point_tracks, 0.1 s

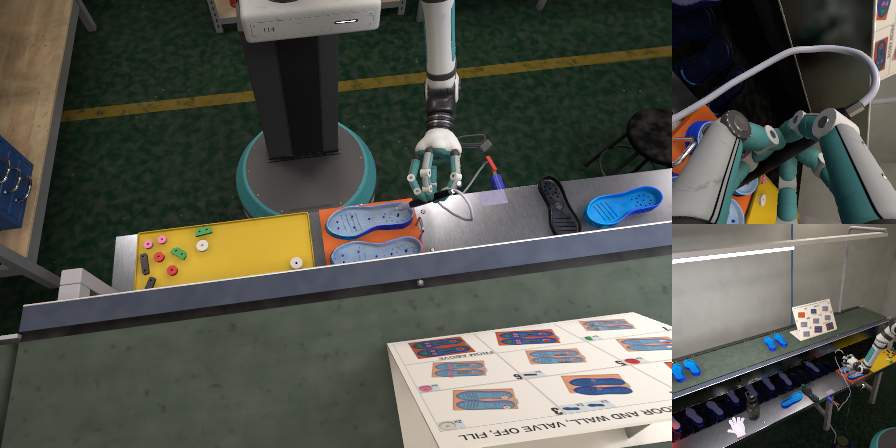R 215 -58 958, -10 98 -15, -94 -14 -31, 16, tips 0 -10 139, 11 -9 141, 9 17 143, -8 18 144, -11 -9 141. Base. Camera 1035, 0 -43 -90
0: (437.6, 143.6, 0.976)
1: (441.2, 197.7, 0.964)
2: (426.6, 195.0, 0.952)
3: (0.000, -0.010, 0.139)
4: (0.011, -0.009, 0.141)
5: (0.009, 0.017, 0.143)
6: (-0.008, 0.018, 0.144)
7: (-0.011, -0.009, 0.141)
base: (0.000, 0.000, 0.000)

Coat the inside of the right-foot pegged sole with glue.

0: (437.5, 145.3, 0.979)
1: (438.2, 198.7, 0.964)
2: (429.7, 197.2, 0.958)
3: (0.002, -0.002, 0.133)
4: (0.002, 0.016, 0.129)
5: (0.006, -0.016, 0.120)
6: (-0.007, -0.016, 0.122)
7: (-0.003, 0.013, 0.131)
